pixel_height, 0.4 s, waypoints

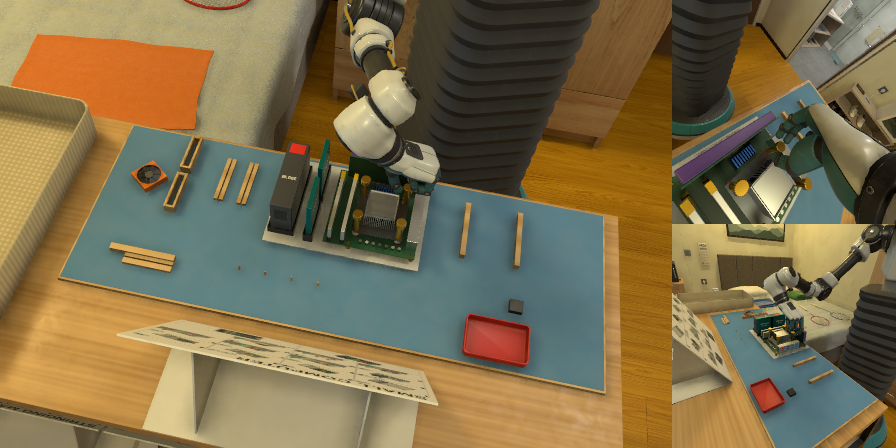R 180 1014 763, 1 100 0, 98 -1 20, 21, tips 15 29 124, 24 65 126, 6 65 125, -10 40 66, -22 39 60. Base. Camera 1113, 4 83 55, 100 -5 0

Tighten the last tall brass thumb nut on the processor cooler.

R408185098500504501487t500504500i500490499m500493500r500500500l501500500 B500500500
